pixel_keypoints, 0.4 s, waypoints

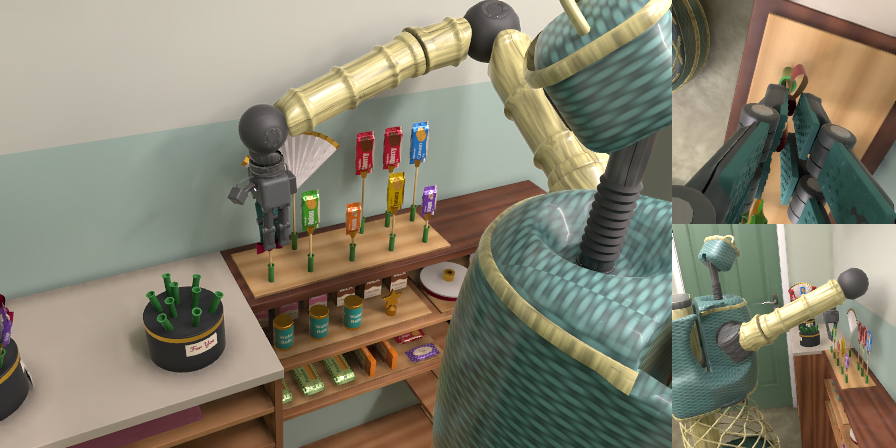R -120 25 1242, 3 83 56, -44 -49 75, 8. Camera 815, 4 -84 -54

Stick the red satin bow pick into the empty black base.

R431410473440498474434485478
